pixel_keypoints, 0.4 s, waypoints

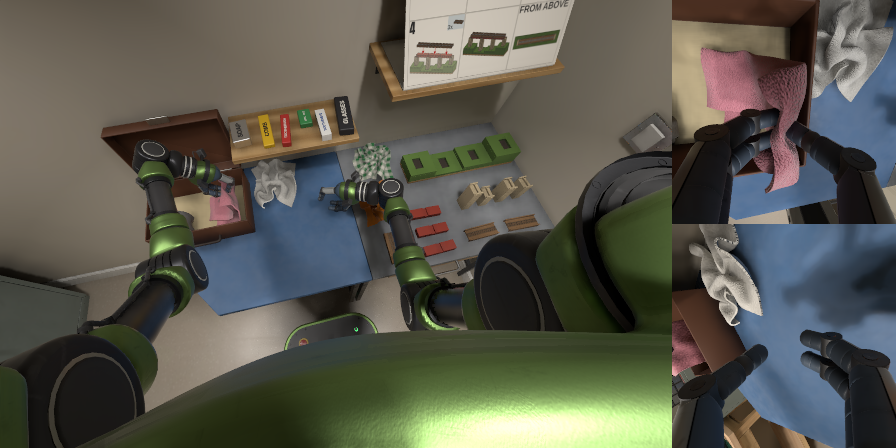R -30 -77 951, -62 18 76, 75 43 51, 31, tips 0 -24 146, 12 24 147, -12 23 147. L -363 -111 906, 19 31 93, 97 -21 -12, 2, tips 0 9 142, 12 -10 144, -12 -10 144. Base. Camera 938, 0 -41 -91

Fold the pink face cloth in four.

R516450497489461500498469495t500500500i500500500m500501500 L353416443378441455375442452t500481489i500515493m500516492 B500500500
